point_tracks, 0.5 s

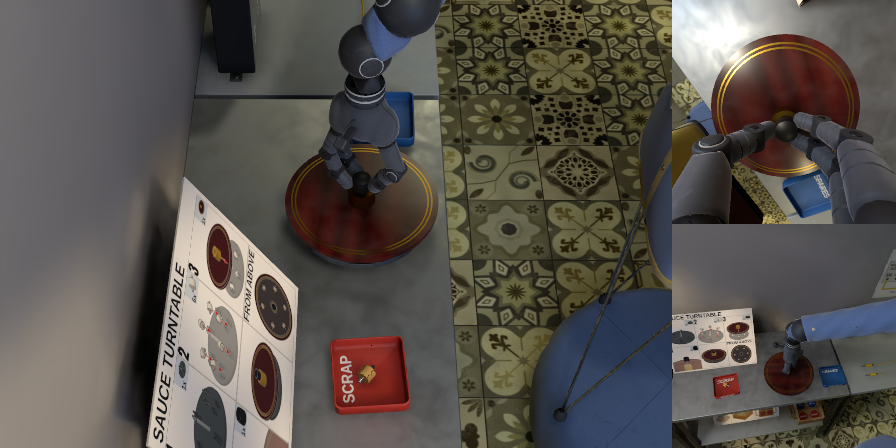R 44 -74 1782, 1 64 76, -86 -39 34, 20, tips 0 -21 176, 15 22 178, -15 20 177. Base. Camera 1422, -1 -64 -77
0: (363.3, 122.8, 1.691)
1: (373.2, 181.3, 1.776)
2: (351.8, 171.9, 1.789)
3: (0.000, -0.021, 0.176)
4: (0.015, 0.022, 0.178)
5: (-0.015, 0.020, 0.177)
base: (0.000, 0.000, 0.000)

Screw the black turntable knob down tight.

0: (361.3, 123.4, 1.689)
1: (362.4, 182.8, 1.773)
2: (359.7, 171.4, 1.789)
3: (0.000, 0.006, 0.163)
4: (0.015, -0.001, 0.168)
5: (-0.015, -0.002, 0.168)
